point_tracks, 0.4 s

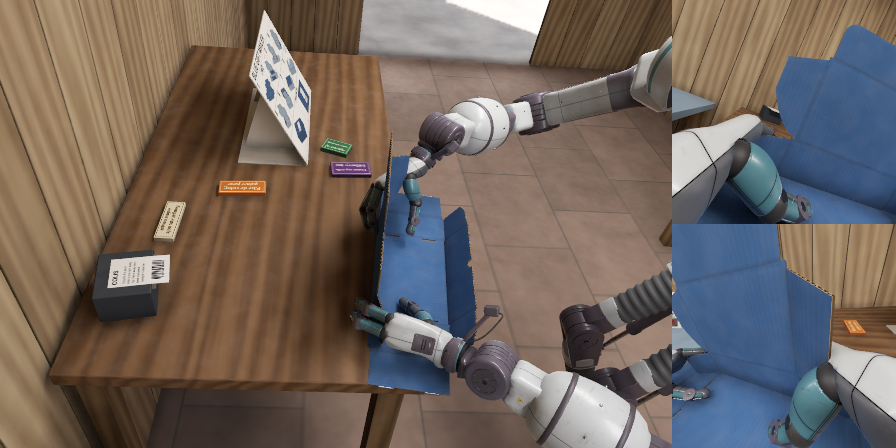R 132 7 1263, -2 100 7, -100 -2 -8, 63, tips 21 16 153, 30 100 155, 6 100 155. L 98 175 1116, -37 -24 90, 91 11 40, 82, tips 35 -8 153, 30 -112 154, 6 -110 154. Base. Camera 1673, 7 -74 -67
0: (393.0, 174.6, 1.255)
1: (409.1, 226.3, 1.267)
2: (374.0, 225.8, 1.260)
3: (0.021, 0.016, 0.153)
4: (0.030, 0.100, 0.155)
5: (0.006, 0.100, 0.155)
10: (411.1, 332.0, 1.008)
11: (403.4, 308.7, 1.137)
12: (360.2, 306.3, 1.095)
13: (0.035, -0.008, 0.153)
14: (0.030, -0.112, 0.154)
15: (0.006, -0.110, 0.154)
base: (0.000, 0.000, 0.000)

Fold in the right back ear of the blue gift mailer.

0: (388.5, 171.3, 1.250)
1: (395.0, 222.7, 1.269)
2: (378.2, 222.5, 1.265)
3: (0.024, 0.048, 0.147)
4: (0.030, 0.078, 0.152)
5: (0.006, 0.088, 0.152)
10: (410.9, 333.8, 1.017)
11: (402.3, 311.3, 1.146)
12: (359.3, 308.6, 1.102)
13: (0.021, -0.007, 0.153)
14: (0.030, -0.111, 0.155)
